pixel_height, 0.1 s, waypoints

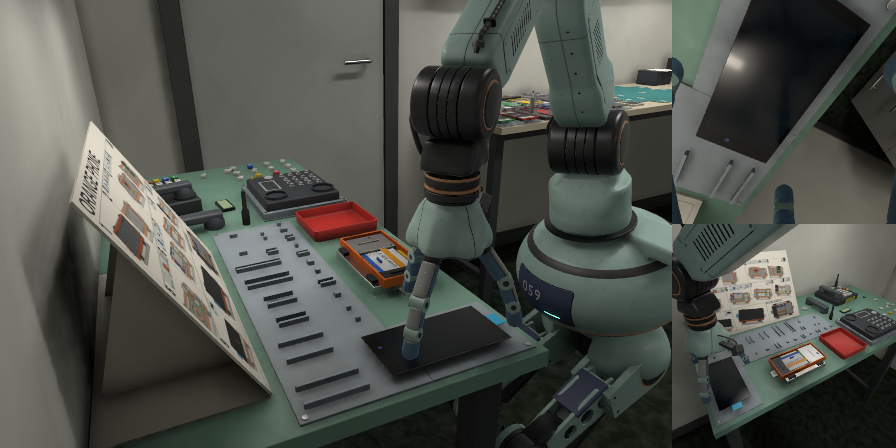R 118 336 518, -1 100 0, 38 0 -92, 142, tips 0 -82 147, 70 41 147, -71 41 147. Base. Camera 394, -2 38 92, 100 4 0

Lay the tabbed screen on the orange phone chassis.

R443313055500500501497t500508500i496498500m504497500 B500500500
